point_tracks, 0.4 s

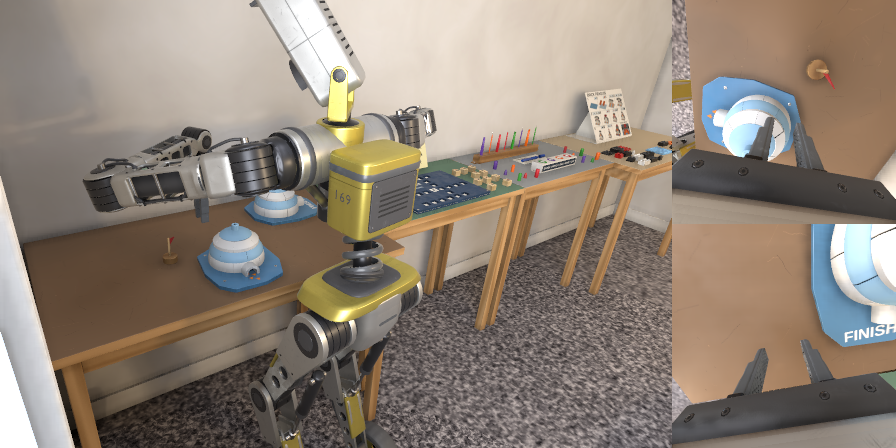R -32 -63 1567, -5 90 44, -58 -38 72, 46. L -361 -23 1273, -5 90 44, -57 -39 72, 28. Base. Camera 701, 5 -90 -44
0: (326.9, 169.7, 1.515)
1: (331.0, 207.5, 1.543)
2: (319.7, 200.4, 1.591)
10: (197.9, 172.4, 1.221)
11: (198.0, 211.1, 1.290)
12: (204.5, 217.8, 1.256)
base: (0.000, 0.000, 0.000)

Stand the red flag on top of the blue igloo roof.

0: (326.9, 169.7, 1.514)
1: (331.0, 207.5, 1.543)
2: (319.7, 200.4, 1.591)
10: (164.6, 180.3, 1.223)
11: (162.3, 219.7, 1.284)
12: (176.2, 223.8, 1.267)
